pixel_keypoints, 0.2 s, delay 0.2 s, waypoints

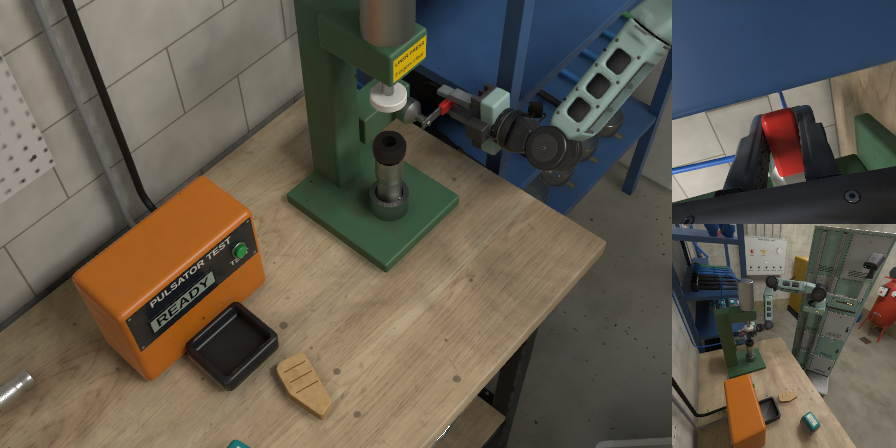R 194 -221 1480, -71 -45 54, 14 66 74, 23. Camera 1188, -6 -60 -80

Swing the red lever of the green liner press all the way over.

R663344493606301499608312489
